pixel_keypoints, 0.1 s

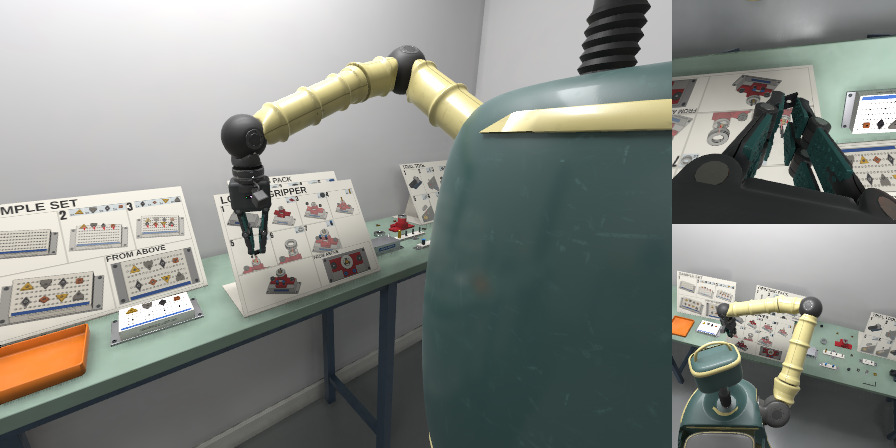R -180 41 680, 0 92 40, -98 9 -20, 12. Base. Camera 1276, -2 -96 -28

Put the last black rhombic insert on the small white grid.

R388455451401533456389535452 B500500500
